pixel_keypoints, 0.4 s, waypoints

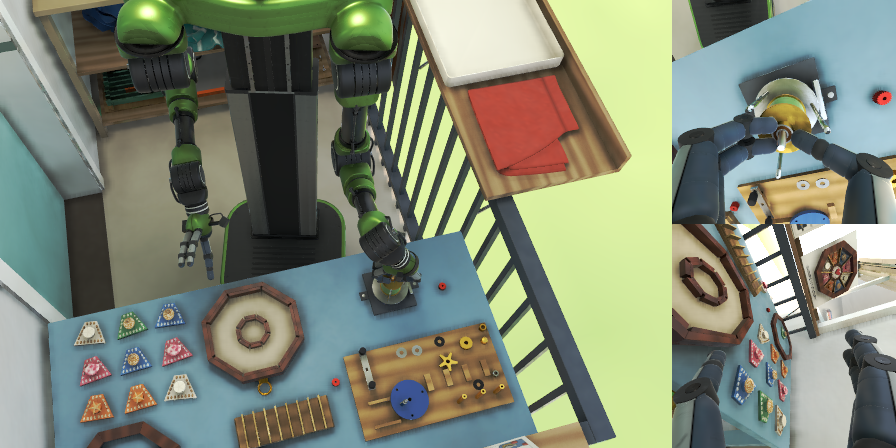R -351 113 1635, 5 95 -31, -23 -29 -93, 126, tips 0 -75 146, 12 74 147, -12 74 147. L 152 148 1710, -9 41 91, 98 19 1, 12, tips 0 16 129, 12 -15 130, -12 -13 130. Base. Camera 1674, 3 -45 -89

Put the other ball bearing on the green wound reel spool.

R363498500t500500500i500500500m500500500 L564557501563583501547579501t500505500i500495500m500495500 B500500500
